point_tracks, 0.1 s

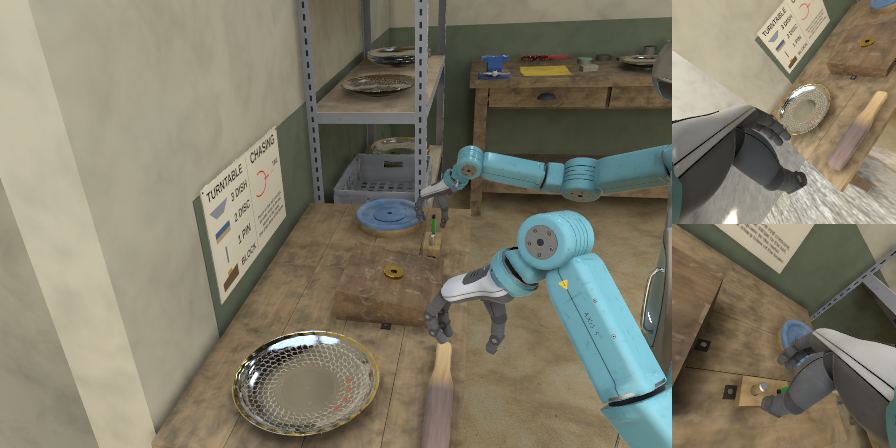R 280 -11 1564, 6 89 44, -72 -27 64, 54, tips 15 11 124, 24 79 126, 6 82 125. L 193 168 791, 7 89 44, 86 17 -47, 54, tips 15 -11 124, 24 -79 125, 6 -82 125. Base. Camera 811, -6 -89 -44
0: (431.9, 180.9, 1.511)
1: (442.0, 222.6, 1.541)
2: (420.7, 215.9, 1.588)
3: (0.015, 0.011, 0.124)
4: (0.024, 0.079, 0.126)
5: (0.006, 0.082, 0.125)
10: (469.8, 267.4, 0.738)
11: (491.1, 344.2, 0.774)
12: (442.1, 330.5, 0.809)
13: (0.015, -0.011, 0.124)
14: (0.024, -0.079, 0.125)
15: (0.006, -0.082, 0.125)
base: (0.000, 0.000, 0.000)

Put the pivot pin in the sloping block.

0: (431.9, 185.2, 1.517)
1: (439.4, 225.8, 1.552)
2: (423.1, 220.6, 1.588)
3: (0.015, 0.021, 0.124)
4: (0.024, 0.074, 0.126)
5: (0.006, 0.071, 0.125)
10: (469.6, 267.6, 0.738)
11: (488.4, 343.6, 0.776)
12: (444.5, 331.4, 0.807)
13: (0.015, -0.014, 0.124)
14: (0.024, -0.076, 0.125)
15: (0.006, -0.077, 0.125)
